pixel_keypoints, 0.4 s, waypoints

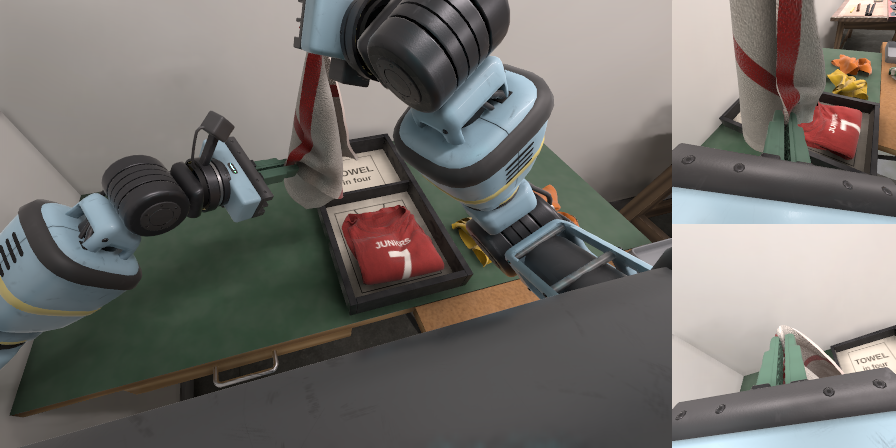R -20 -234 370, -42 -52 74, 89 -7 46, 5. L -77 -90 496, 66 -28 69, 56 79 -22, 3. Base. Head -15 52. Camera 1397, 0 -61 -79

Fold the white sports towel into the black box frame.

R533217500475206503490211497 L383436500454421501449409499
